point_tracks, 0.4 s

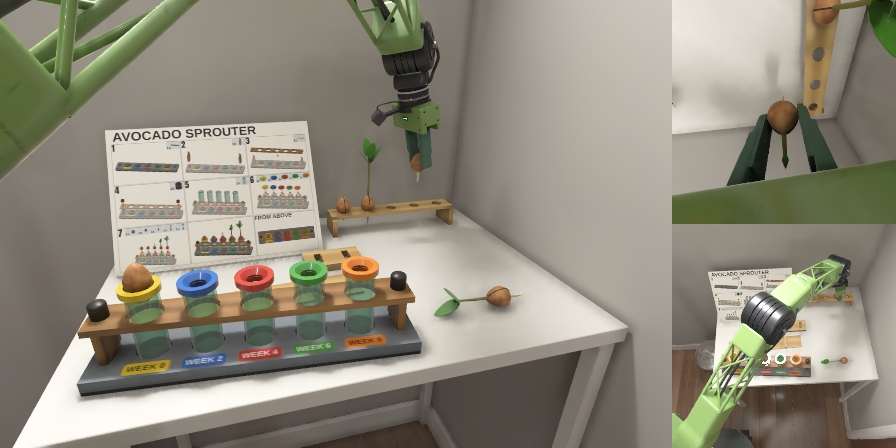R 189 -131 864, 20 86 47, -39 -37 84, 34. Base. Camera 402, -1 -92 -40
0: (414.1, 110.9, 0.808)
1: (427.0, 167.4, 0.841)
2: (413.0, 161.5, 0.887)
base: (0.000, 0.000, 0.000)

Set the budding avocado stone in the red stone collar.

0: (387.9, 113.9, 0.730)
1: (401.7, 175.4, 0.767)
2: (390.8, 170.0, 0.803)
